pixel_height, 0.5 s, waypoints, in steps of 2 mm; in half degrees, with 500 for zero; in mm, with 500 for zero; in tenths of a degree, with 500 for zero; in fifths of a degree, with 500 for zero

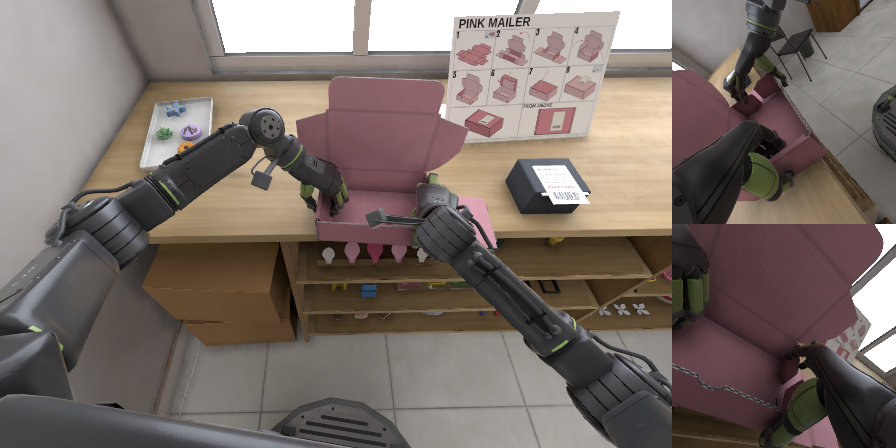R 175 526 413, 6 96 27, 21 -28 94, 96, tips 15 -12 121, 21 110 121, 3 130 113, -12 110 120, -28 107 100. L -28 538 448, 0 100 1, -100 0 10, 20, tips 14 -33 123, 21 -67 125, 4 -68 124, -12 -66 121, -28 -67 110. Base. Head 8 53. Camera 1370, 0 80 60, 100 0 0

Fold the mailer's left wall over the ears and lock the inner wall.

R417222415493500501500t500501501i500500500m501484508r500500501l500500500 L321210415500499502484t504474489i500518495m500509497r500503499l501502500 B500500500 E500499
